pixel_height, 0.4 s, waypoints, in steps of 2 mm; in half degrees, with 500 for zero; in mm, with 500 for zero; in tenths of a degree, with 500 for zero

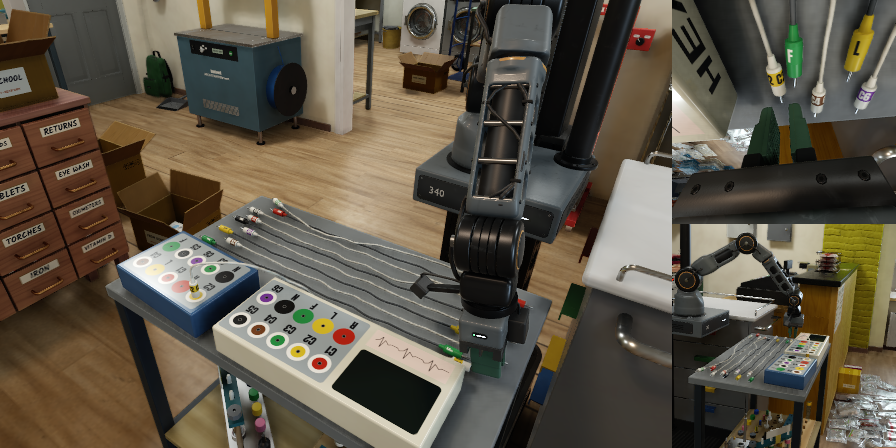R 215 497 437, 15 99 -8, 48 -1 88, 14. Base. Camera 1372, 0 53 85, 100 -1 0

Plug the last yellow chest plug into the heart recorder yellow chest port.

R484371425500499500499 B500500500
